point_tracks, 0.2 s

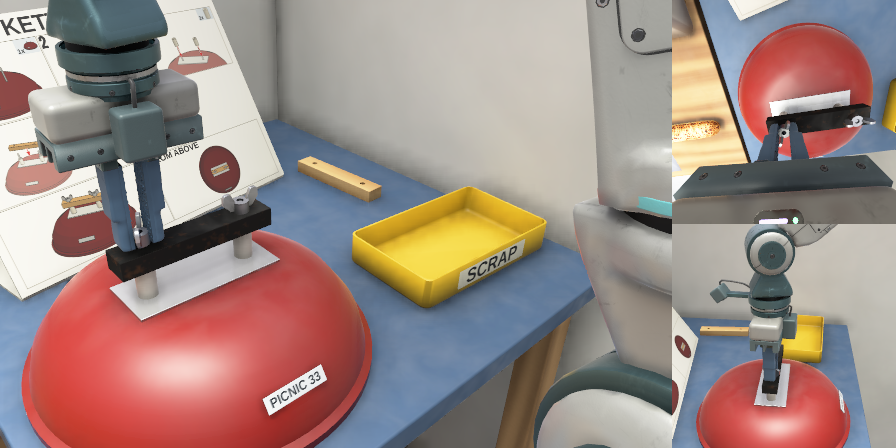R -163 4 503, -2 87 49, 78 -29 55, 14. Base. Camera 408, 2 -87 -49
0: (114.0, 84.9, 0.444)
1: (116.9, 234.5, 0.493)
2: (156.5, 222.3, 0.512)
base: (0.000, 0.000, 0.000)

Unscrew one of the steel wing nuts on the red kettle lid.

0: (114.5, 85.3, 0.444)
1: (125.4, 232.3, 0.497)
2: (148.7, 225.0, 0.508)
